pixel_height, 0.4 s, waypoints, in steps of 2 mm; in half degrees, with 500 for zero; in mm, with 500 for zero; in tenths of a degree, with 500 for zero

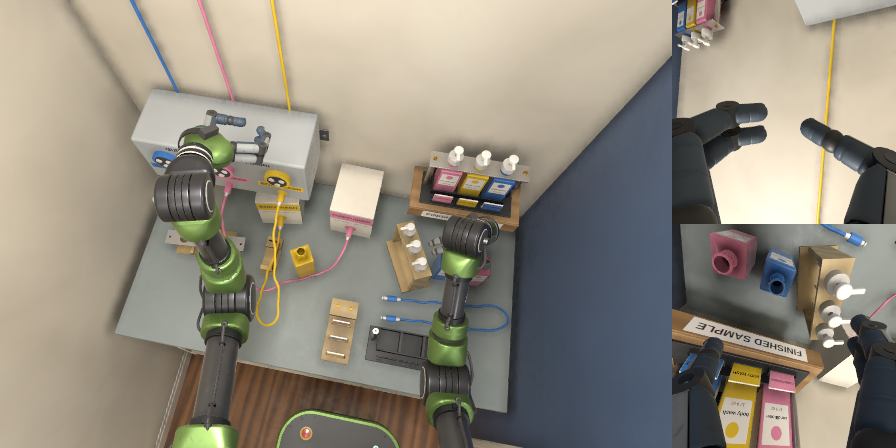R 310 1093 405, -7 97 23, -95 0 -30, 126, tips 0 -71 147, 12 71 147, -12 72 147. L -159 733 497, 57 47 68, -77 0 64, 29, tips 0 23 129, 12 -22 130, -12 -23 130. Base. Camera 2173, 0 93 38, 100 1 0

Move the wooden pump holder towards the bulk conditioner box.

R457238538500500500488t500507499i500492500m500491499 L253126720500500500499t500500500i500500500m500500500 B500500500
